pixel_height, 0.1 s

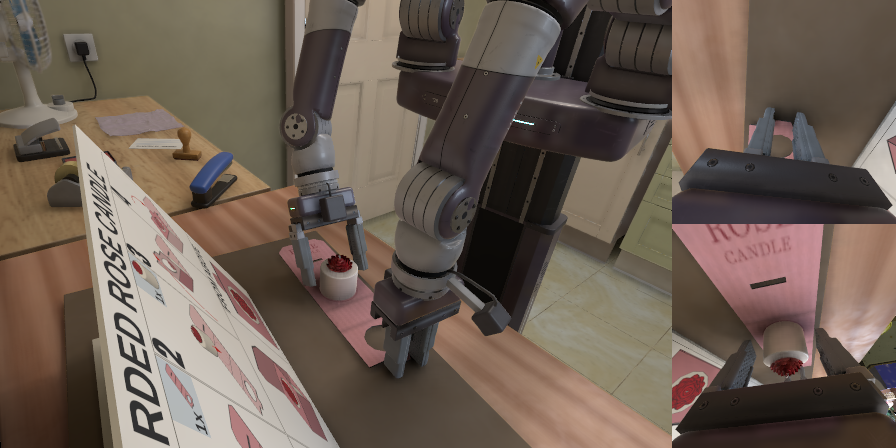R 18 389 522, 24 87 -43, 87 0 50, 83. L 110 406 366, 1 100 0, -86 1 -51, 28. Base. Camera 434, 3 51 86, 100 -5 0

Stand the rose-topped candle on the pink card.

R325259045508500505503 L405356029500500500497 B500500500
